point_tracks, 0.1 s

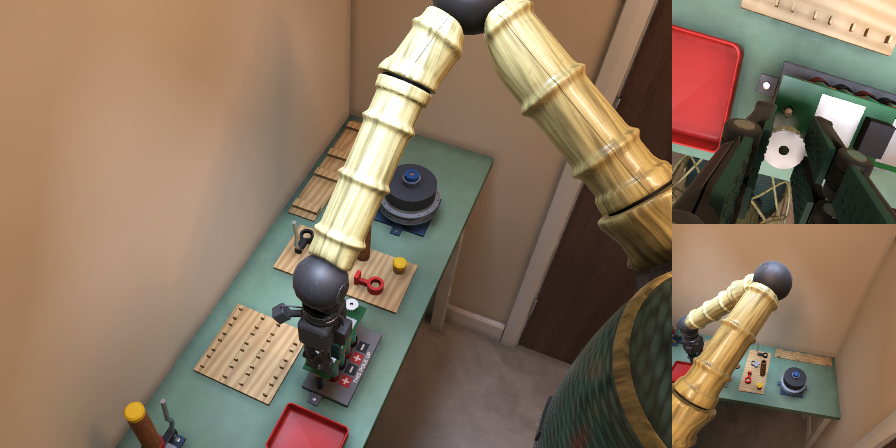R -22 239 1179, 1 65 76, 43 -69 59, 23. Base. Camera 1195, 0 -65 -76
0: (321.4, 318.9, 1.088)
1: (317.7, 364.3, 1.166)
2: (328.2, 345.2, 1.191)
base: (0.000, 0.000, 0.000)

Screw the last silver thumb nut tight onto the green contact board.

0: (319.7, 319.7, 1.092)
1: (317.2, 362.6, 1.173)
2: (325.4, 347.8, 1.193)
